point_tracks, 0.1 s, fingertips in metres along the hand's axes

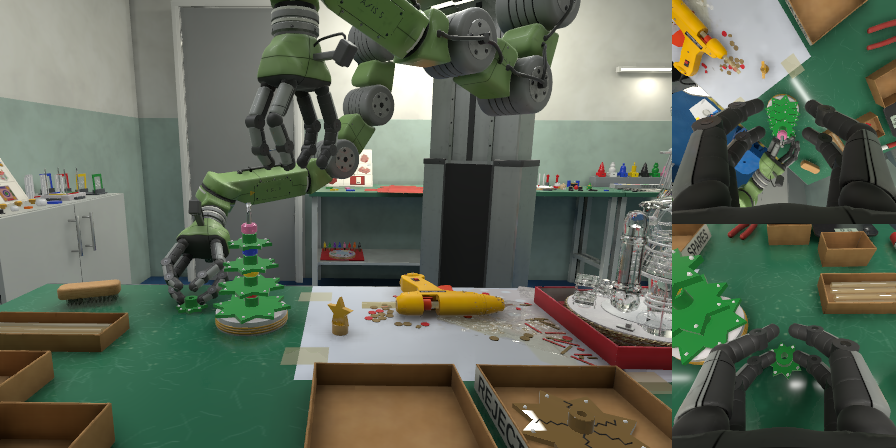R -246 112 690, 0 71 -70, -100 -1 -1, 9, tips 18 -12 145, 18 13 145, -18 17 146, -18 -17 146. L -53 -87 542, -1 98 18, -63 14 -77, 45, tips 19 31 147, 18 -31 146, -18 -31 147, -18 31 147. Base. Camera 270, 1 -98 -18
0: (204.4, 237.2, 0.774)
1: (197.3, 289.8, 0.690)
2: (179.9, 289.7, 0.690)
3 thumb: (0.018, -0.012, 0.145)
4 index: (0.018, 0.013, 0.145)
5 middle: (-0.018, 0.017, 0.146)
6 ring: (-0.018, -0.017, 0.146)
10: (294.6, 61.7, 0.520)
11: (276.9, 157.8, 0.517)
12: (311.8, 157.1, 0.567)
13 thumb: (0.019, 0.031, 0.147)
14 index: (0.018, -0.031, 0.146)
15 middle: (-0.018, -0.031, 0.147)
16 ring: (-0.018, 0.031, 0.147)
base: (0.000, 0.000, 0.000)

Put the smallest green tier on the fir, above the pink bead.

0: (204.4, 235.5, 0.774)
1: (196.9, 288.0, 0.690)
2: (180.2, 287.9, 0.690)
4 index: (0.018, 0.012, 0.145)
5 middle: (-0.018, 0.012, 0.145)
6 ring: (-0.018, -0.012, 0.145)
10: (294.6, 61.6, 0.520)
11: (276.8, 157.8, 0.517)
12: (312.0, 157.1, 0.567)
16 ring: (-0.018, 0.031, 0.146)
